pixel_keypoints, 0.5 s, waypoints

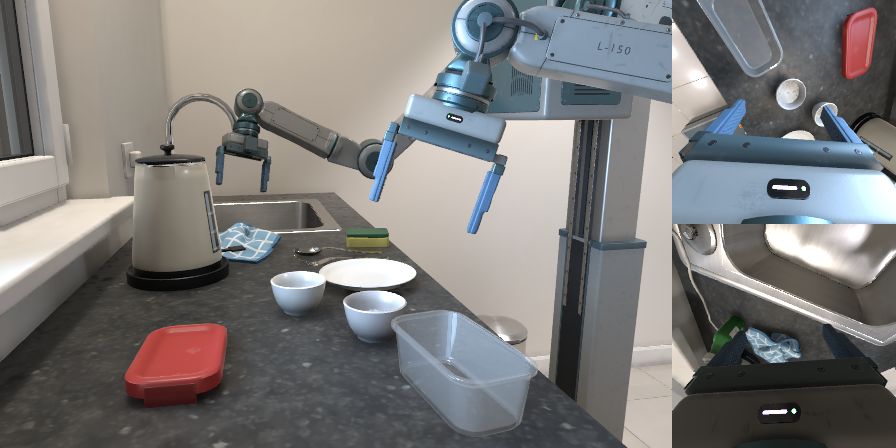R -239 -102 1274, -5 99 -13, 83 12 55, 110. L 106 -20 600, -29 94 17, -93 -32 17, 110. Camera 279, -1 -98 -20

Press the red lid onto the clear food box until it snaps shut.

R409372501382433501429446500 L414378509352519481460533546
